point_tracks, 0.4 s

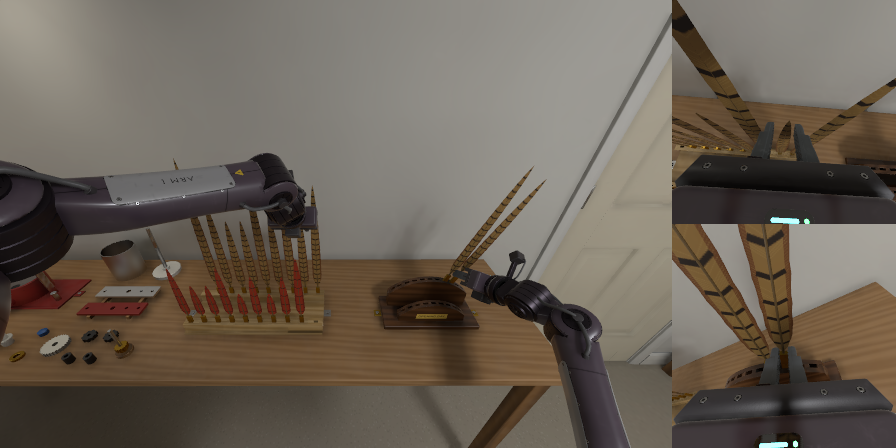R 364 149 726, -21 -6 98, 91 35 21, 11. L -100 9 682, 0 23 97, 100 0 0, 28. Base. Head 0 31. Camera 650, 0 -85 -53
0: (493.2, 286.4, 0.609)
1: (454.9, 272.2, 0.723)
2: (463.4, 275.4, 0.730)
10: (291.0, 214.7, 0.565)
11: (307.2, 226.2, 0.682)
12: (289.8, 226.2, 0.682)
base: (0.000, 0.000, 0.000)
head: (-0.001, 0.549)

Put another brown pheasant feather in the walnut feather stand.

0: (490.5, 288.7, 0.614)
1: (453.3, 274.4, 0.728)
2: (460.8, 277.3, 0.734)
10: (291.0, 214.8, 0.564)
11: (304.6, 226.2, 0.681)
12: (292.6, 226.2, 0.681)
